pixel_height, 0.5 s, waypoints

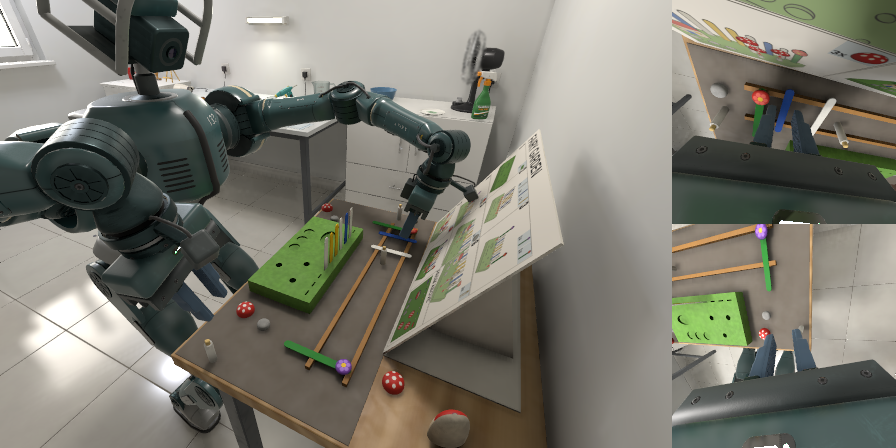R -161 299 285, 20 96 18, -28 24 -93, 24. L 165 395 598, -23 97 11, -42 0 -91, 23. Base. Camera 432, 0 54 84, 100 0 0

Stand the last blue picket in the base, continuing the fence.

R208300132500501499500 L405236017500499500500 B500500500
